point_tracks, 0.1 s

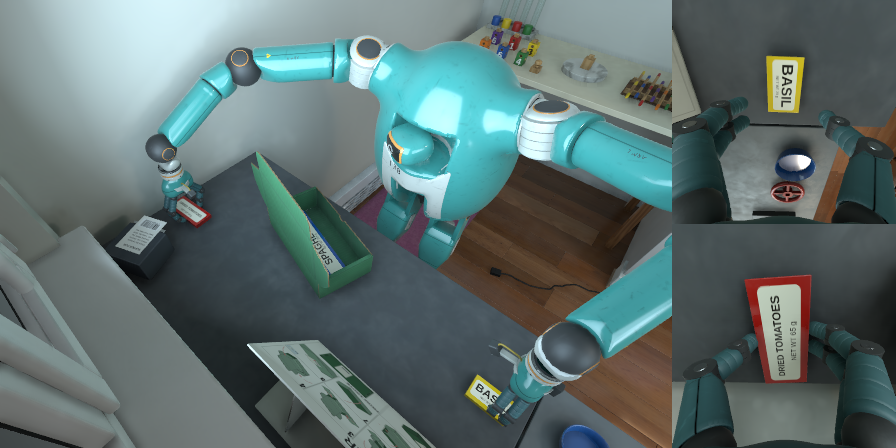R -446 -42 1096, -1 64 77, -61 60 -51, 53, tips 0 -37 145, 12 33 147, -12 34 147. L 339 330 704, -1 64 77, 68 -56 47, 78, tips 0 48 145, 12 -47 147, -12 -47 146. Base. Camera 838, 1 -64 -77
0: (175.3, 180.3, 1.004)
1: (198.1, 202.1, 1.115)
2: (178.4, 216.2, 1.078)
3: (0.000, -0.037, 0.145)
4: (0.012, 0.033, 0.147)
5: (-0.012, 0.034, 0.147)
10: (535.1, 372.3, 0.612)
11: (519.5, 373.1, 0.727)
12: (496.9, 412.4, 0.681)
13: (0.000, 0.048, 0.145)
14: (0.012, -0.047, 0.147)
15: (-0.012, -0.047, 0.146)
base: (0.000, 0.000, 0.000)

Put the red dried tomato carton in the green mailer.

0: (172.4, 174.3, 0.987)
1: (193.8, 198.5, 1.095)
2: (177.8, 209.7, 1.065)
3: (0.000, -0.030, 0.144)
4: (0.012, 0.028, 0.146)
5: (-0.012, 0.028, 0.146)
10: (535.3, 372.2, 0.612)
11: (519.6, 373.0, 0.727)
12: (497.0, 412.4, 0.681)
15: (-0.012, -0.048, 0.146)
